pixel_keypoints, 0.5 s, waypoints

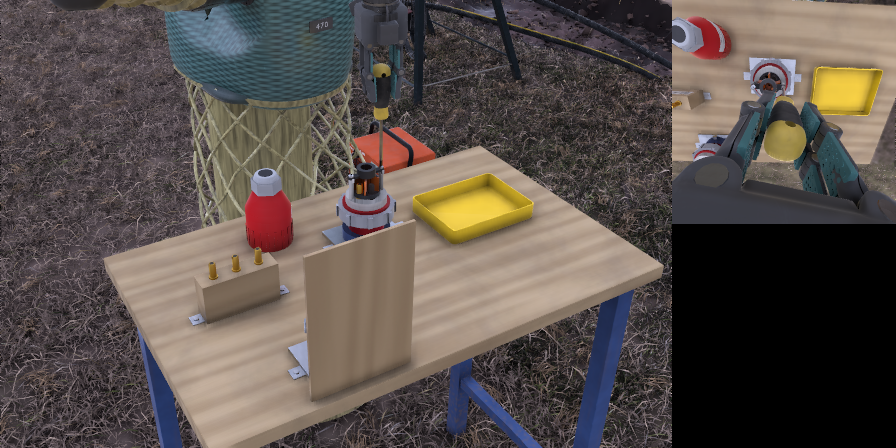R 81 -246 1471, 4 83 55, 97 -17 19, 31. Base. Camera 913, -2 -84 -54

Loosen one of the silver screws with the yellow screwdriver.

R544197502537301495550289508 B500500500
